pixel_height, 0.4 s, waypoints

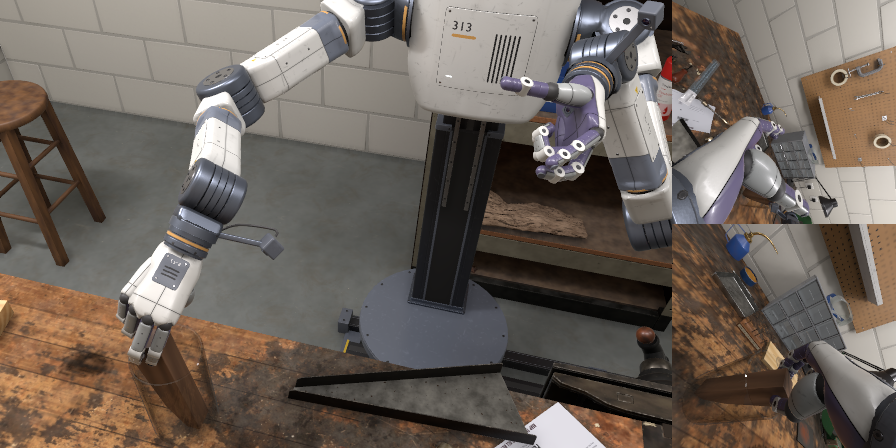R -240 648 472, -39 91 -11, -18 -19 -96, 28, tips 15 24 124, 24 66 125, 6 67 125, -10 40 64, -21 39 58. L 228 367 580, -92 -16 -37, -29 -39 87, 96, tips 15 12 123, 23 -106 124, 6 -106 125, -10 -40 66, -21 -39 60. Camera 825, 0 67 74, 100 -1 0

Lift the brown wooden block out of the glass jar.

R152340186500500500484t505541482i497478492m499479491r500500497l501501497 L529123459500500500496t500495501i500508501m500505500r500500500l500500500
